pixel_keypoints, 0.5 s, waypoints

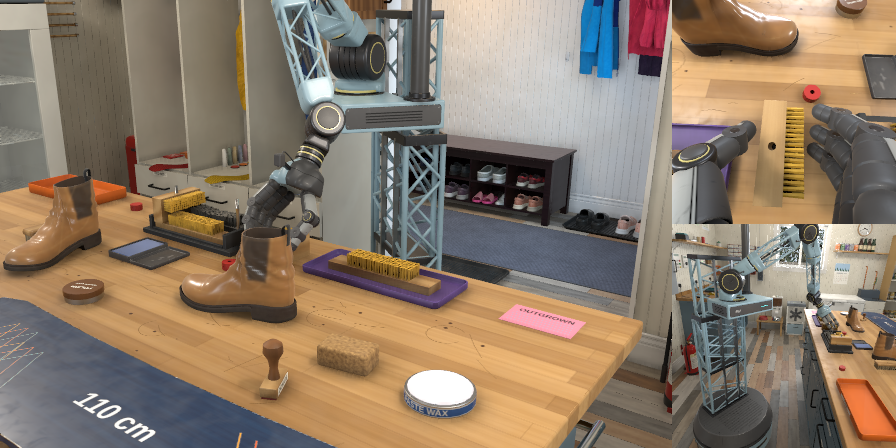R -129 25 1466, -37 90 -24, -79 -17 58, 73, tips 0 -50 176, 30 45 178, 0 46 178, -30 46 178. Base. Camera 530, -1 -95 -31

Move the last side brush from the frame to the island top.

R461419493453498494423488492t500502500i500501500m500501500r500501500 B500500500
